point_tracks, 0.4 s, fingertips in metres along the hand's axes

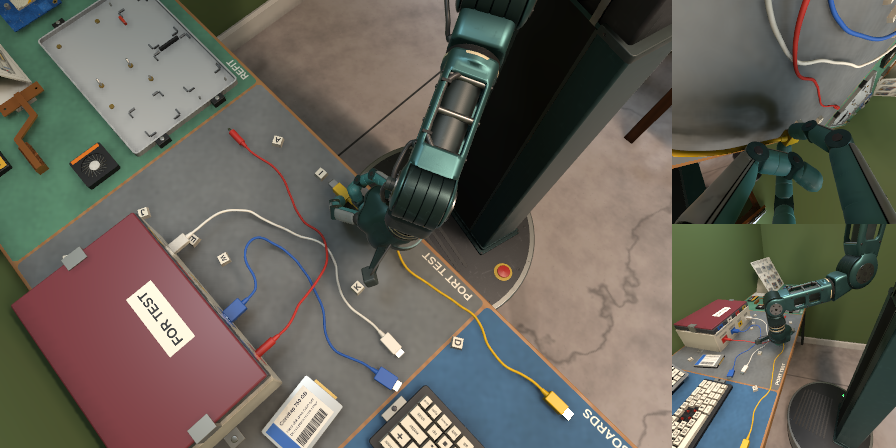R 23 -38 828, -49 -24 84, -50 -71 -50, 23, tips 0 29 107, 13 8 151, -13 7 151. Base. Camera 1594, -3 -34 -94
0: (393.0, 216.5, 0.727)
1: (355.6, 208.6, 0.839)
2: (342.5, 188.9, 0.817)
3 thumb: (0.000, 0.029, 0.107)
4 index: (0.013, 0.008, 0.151)
5 middle: (-0.013, 0.007, 0.151)
base: (0.000, 0.000, 0.000)

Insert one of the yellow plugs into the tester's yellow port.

0: (396.1, 179.5, 0.638)
1: (345.2, 184.4, 0.743)
2: (327.9, 167.0, 0.722)
4 index: (-0.011, -0.006, 0.133)
5 middle: (0.010, -0.006, 0.133)
